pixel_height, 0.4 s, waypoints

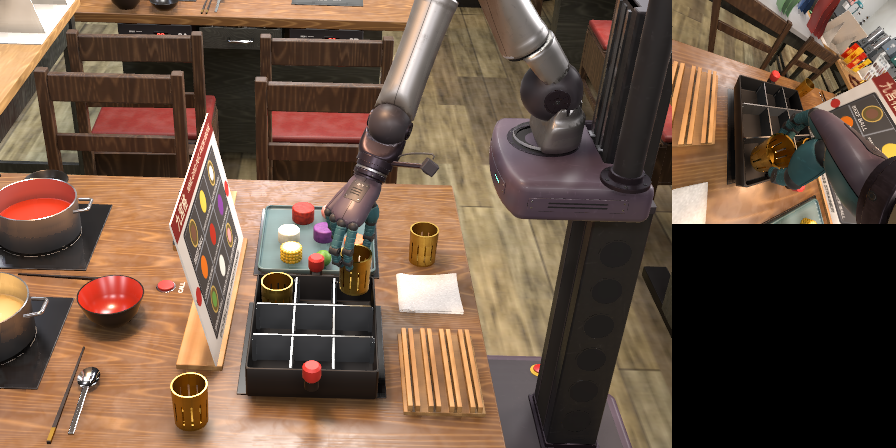R 61 912 1340, -1 100 1, -57 0 -82, 51, tips 15 13 124, 24 79 126, 7 79 125, -10 43 56, -22 42 51. Base. Camera 1060, 2 54 84, 100 -3 0

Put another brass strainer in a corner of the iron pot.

R354258135500500500485t501510499i499495500m500496499r500500500l501499501 B500500500
